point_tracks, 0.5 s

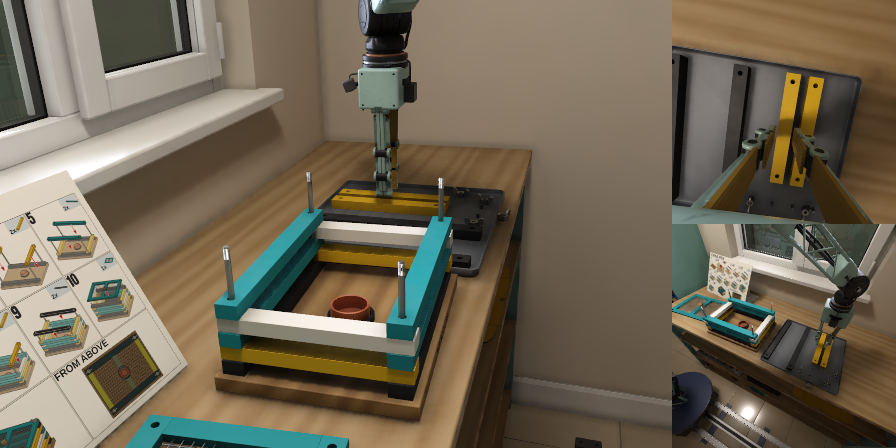R 107 -90 1360, 4 93 37, 31 -36 88, 35. Base. Camera 492, -5 -93 -37
0: (385.1, 124.0, 1.316)
1: (382.8, 184.2, 1.336)
2: (389.2, 176.3, 1.384)
base: (0.000, 0.000, 0.000)

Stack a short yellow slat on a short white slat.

0: (386.0, 136.2, 1.326)
1: (383.4, 195.8, 1.346)
2: (390.1, 187.6, 1.394)
